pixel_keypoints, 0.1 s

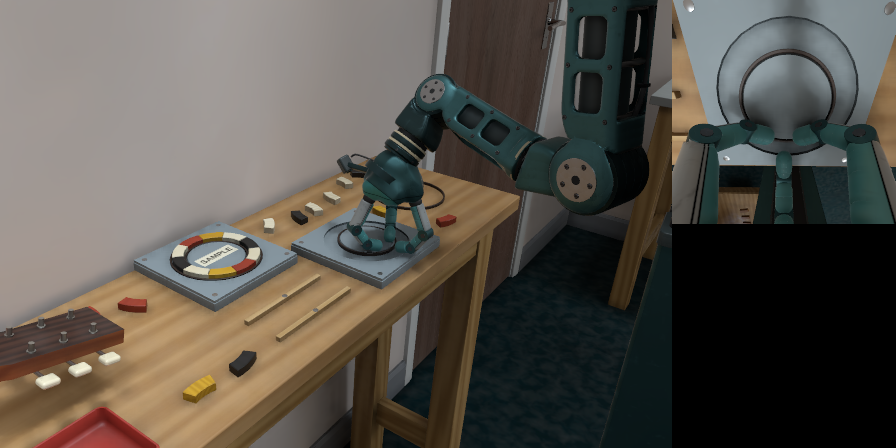R 84 38 1021, -3 89 45, 91 -15 37, 24, tips 0 -21 137, 17 10 136, -18 10 136. Base. Camera 508, 3 -89 -45

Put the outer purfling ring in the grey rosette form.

R557417498537526498564519500t500498499i502501500m498501500 B500500500
